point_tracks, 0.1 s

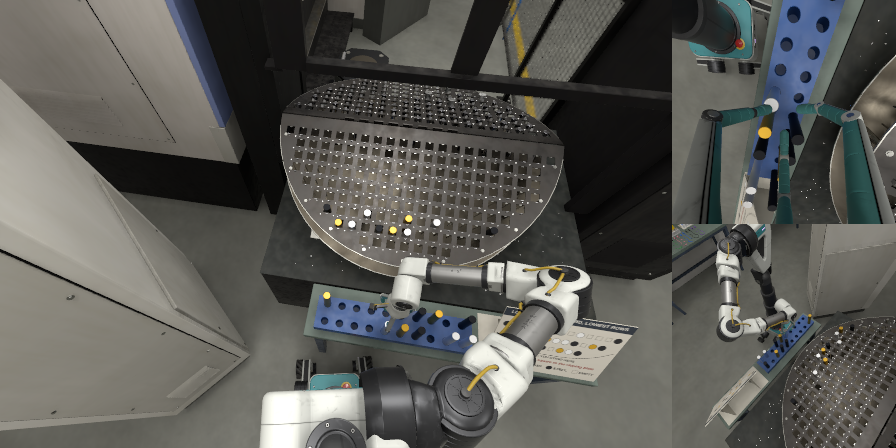R 197 326 1151, 1 47 88, 41 -81 42, 43, tips 0 -28 199, 24 14 199, -24 14 199. Base. Camera 1366, 0 -48 -88
0: (395.8, 306.9, 1.045)
1: (387.5, 323.2, 1.138)
2: (393.5, 306.7, 1.164)
3: (0.000, -0.028, 0.199)
4: (0.024, 0.014, 0.199)
5: (-0.024, 0.014, 0.199)
base: (0.000, 0.000, 0.000)

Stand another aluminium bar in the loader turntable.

0: (393.7, 314.3, 1.048)
1: (385.7, 330.7, 1.139)
2: (391.8, 314.1, 1.167)
